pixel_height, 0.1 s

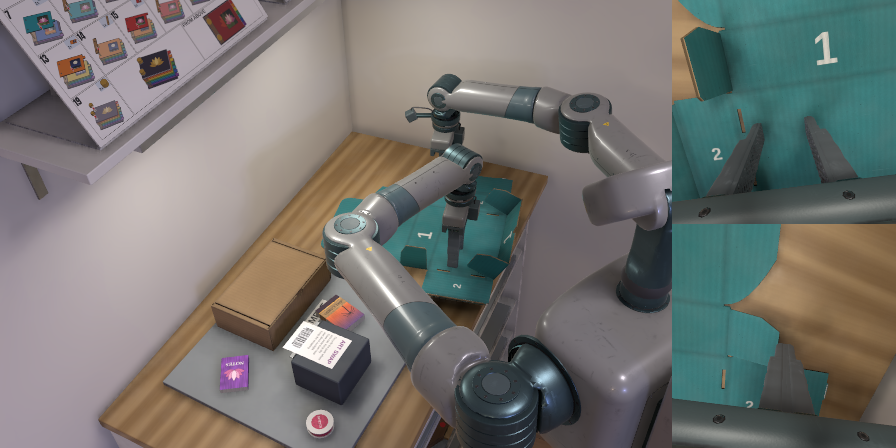R 178 1127 1441, 0 100 2, 32 -2 95, 0. L 174 1146 1183, -3 100 1, 31 0 95, 52. Base. Camera 1161, -6 66 75, 100 9 0

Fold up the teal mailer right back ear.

R441176062493500502500 L454257000500500501501 B500500500
